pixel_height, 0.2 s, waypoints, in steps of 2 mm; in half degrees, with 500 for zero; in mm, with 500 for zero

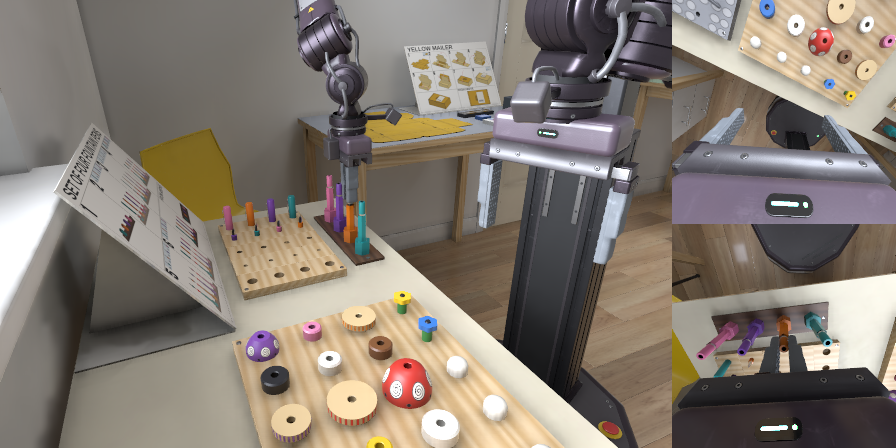R 16 308 809, 0 100 0, 34 0 -94, 11. L 207 206 417, 0 100 0, -69 0 73, 110. Camera 1133, -1 42 91, 100 3 0

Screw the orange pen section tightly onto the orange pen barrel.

R349193413500608499489 L540230464
